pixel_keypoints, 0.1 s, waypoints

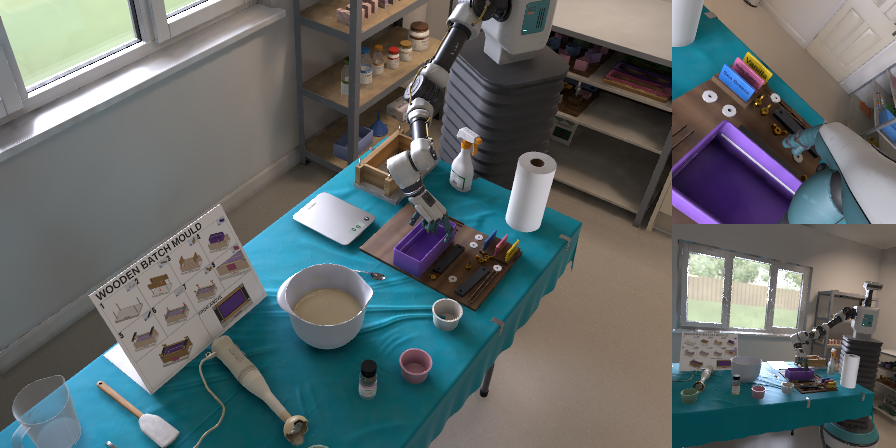R 275 17 1967, -2 74 67, 84 37 -39, 96, tips 15 -12 123, 24 106 124, 7 105 126, -10 40 66, -22 39 59. Base. Camera 1434, 0 -74 -67

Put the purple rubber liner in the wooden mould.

R593461501574497502604520500t500500500i500500500m500500500r500500500l501500499 B500500500
